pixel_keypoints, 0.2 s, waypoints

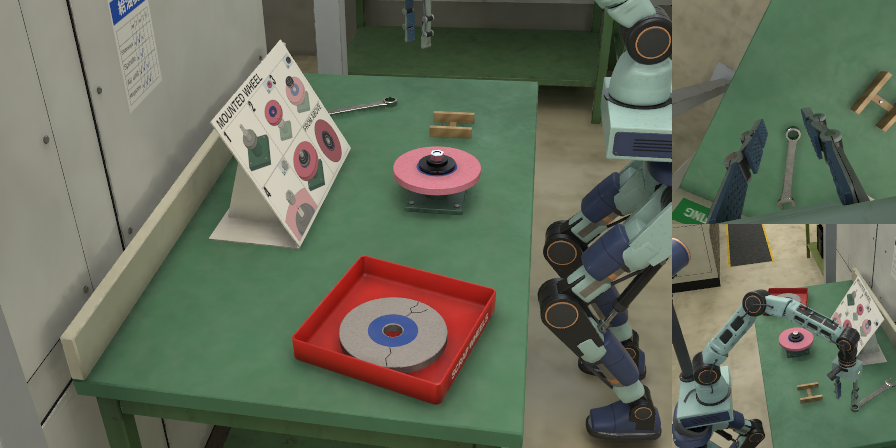R 208 -477 2154, 5 84 54, 57 42 -70, 50. Base. Camera 935, -5 -84 -54

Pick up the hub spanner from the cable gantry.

R580154492566219491594227494
